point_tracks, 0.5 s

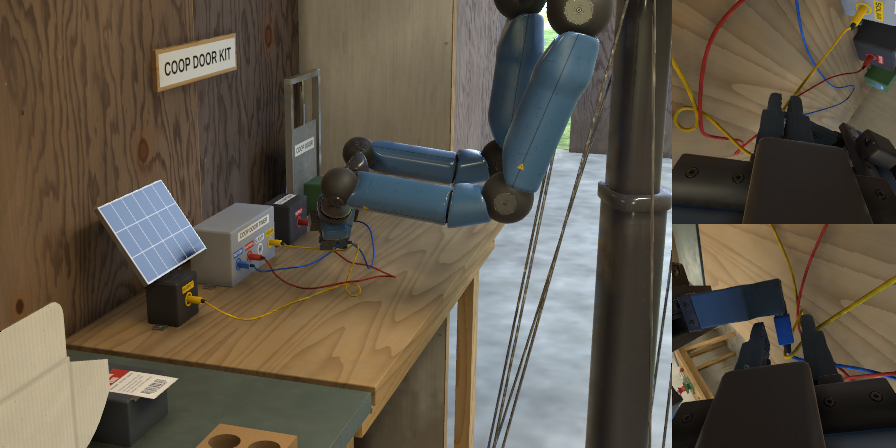R 14 30 2201, -17 85 -51, -12 49 86, 33. L -20 38 2183, -12 49 86, -13 -87 48, 7. Base. Camera 732, -1 -96 -27
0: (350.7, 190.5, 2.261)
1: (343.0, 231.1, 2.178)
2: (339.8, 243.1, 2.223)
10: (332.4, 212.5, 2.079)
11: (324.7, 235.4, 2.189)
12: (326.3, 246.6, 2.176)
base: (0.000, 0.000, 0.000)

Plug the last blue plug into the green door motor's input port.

0: (351.7, 190.7, 2.261)
1: (342.5, 235.1, 2.192)
2: (341.3, 239.6, 2.209)
10: (332.8, 212.4, 2.079)
11: (325.2, 236.7, 2.187)
12: (326.5, 245.0, 2.178)
